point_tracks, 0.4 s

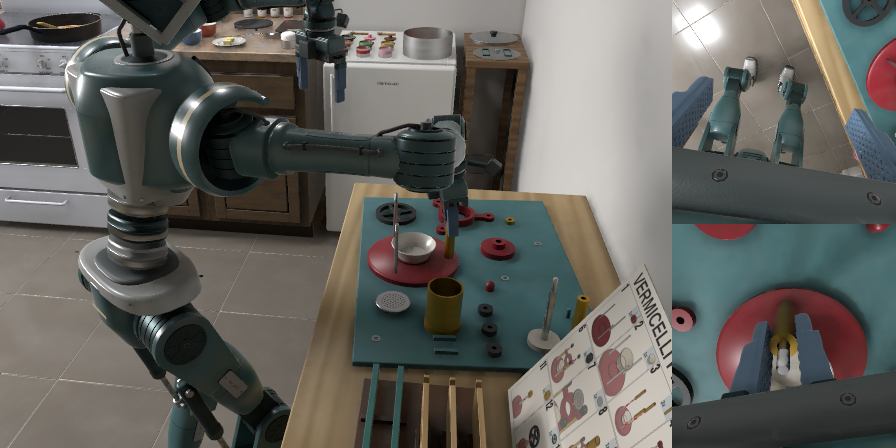R 234 6 1297, 12 86 50, 6 50 -87, 20. L -32 -292 1393, 1 86 50, 67 37 -65, 110. Base. Camera 1608, -1 -86 -50
0: (448.3, 173.1, 1.238)
1: (448.4, 221.3, 1.315)
2: (452.6, 231.1, 1.280)
10: (318.7, 33.0, 1.333)
11: (340.2, 95.9, 1.351)
12: (301.2, 82.1, 1.435)
base: (0.000, 0.000, 0.000)

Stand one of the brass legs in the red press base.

0: (448.5, 173.1, 1.238)
1: (447.7, 219.4, 1.321)
2: (453.5, 233.0, 1.273)
